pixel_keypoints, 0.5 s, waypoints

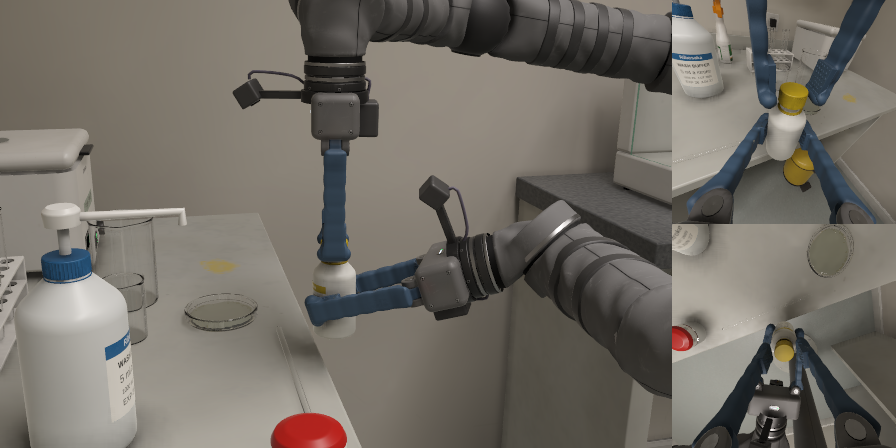R -3 17 796, -1 96 28, -2 -28 96, 38. L -8 86 818, -90 24 36, 30 -27 92, 41. Camera 384, 0 -96 -28

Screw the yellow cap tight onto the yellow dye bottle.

R497359500497530512496514489 L592576498499600494485625504
